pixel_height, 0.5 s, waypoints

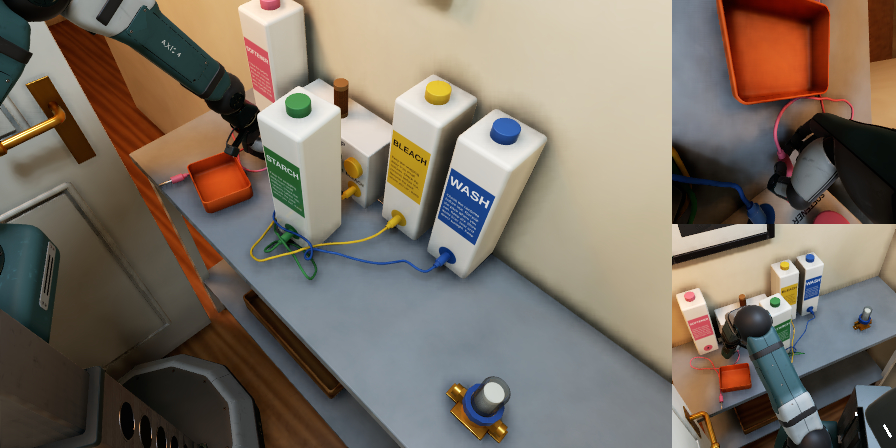R -128 729 722, 73 68 -5, -55 63 55, 4, tips 19 34 106, 18 59 108, 6 46 63. Base. Camera 760, -1 80 60, 100 1 0

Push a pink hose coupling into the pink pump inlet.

R286158031500500500496t500506497i502491495m500500500 B500500500
